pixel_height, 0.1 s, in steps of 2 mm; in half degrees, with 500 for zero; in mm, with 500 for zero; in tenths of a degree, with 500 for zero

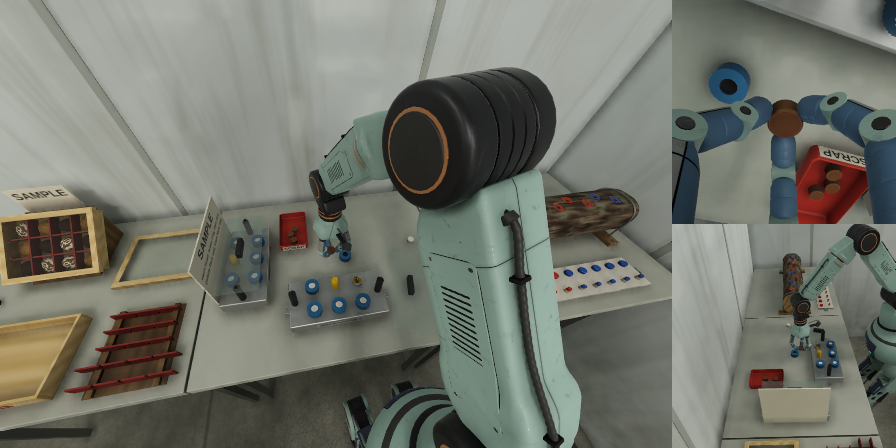R -15 591 415, 0 100 -2, -100 0 4, 20, tips 0 -17 146, 16 9 146, -15 8 146. Base. Camera 1519, 0 75 66, 100 0 0

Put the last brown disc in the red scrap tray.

R316237461500516500485t500507497i492495496m508496496 B500500500
